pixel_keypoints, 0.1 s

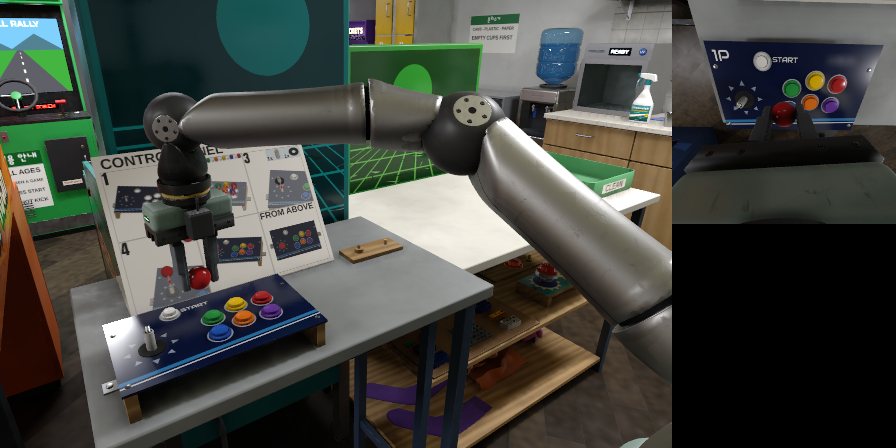R -202 78 656, 1 92 38, 78 -25 58, 33. Base. Camera 456, -1 -92 -38

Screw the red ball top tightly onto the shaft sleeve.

R316475449323597466337589441 B500500500
